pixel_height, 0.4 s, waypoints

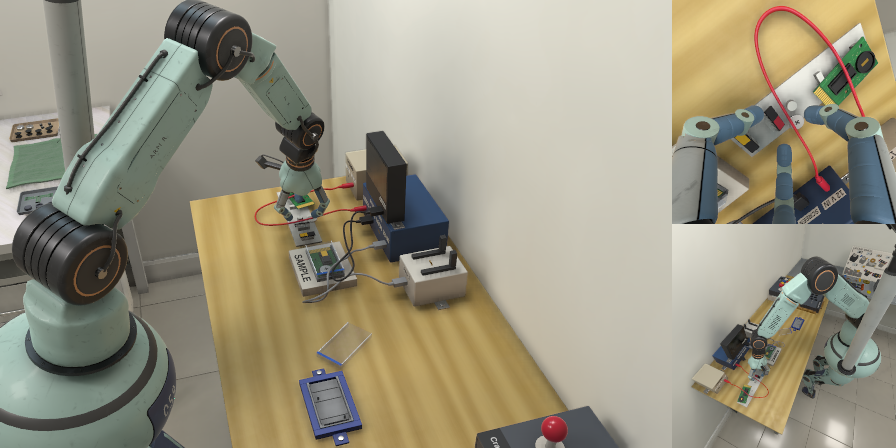R -101 867 1291, -6 96 27, 77 -13 63, 49, tips 0 -33 147, 28 16 146, -28 17 147. Base. Camera 920, -1 58 82, 100 3 0

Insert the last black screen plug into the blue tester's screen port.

R300216024499498499499t500500500i500501500m500500500 B500500500
